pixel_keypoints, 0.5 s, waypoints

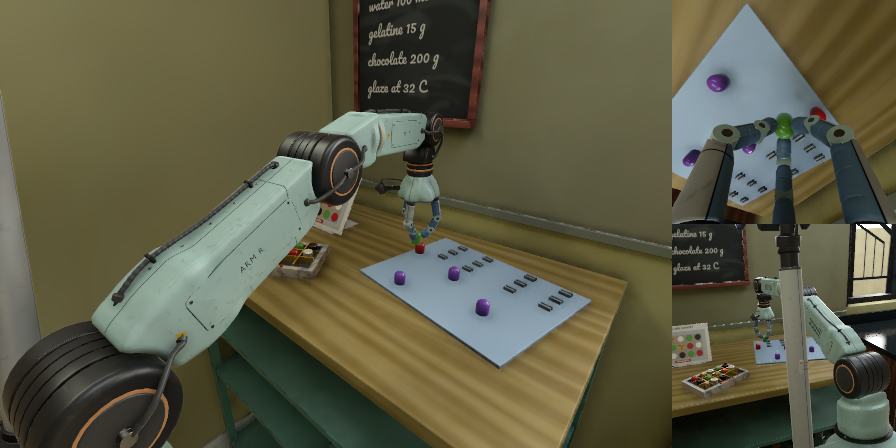R 202 20 864, 5 91 40, 61 -35 71, 19, tips 0 -17 146, 16 9 146, -14 8 147. Base. Camera 454, -3 -92 -39

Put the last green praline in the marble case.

R502433486502505492507500481t500504498i495496497m506496497
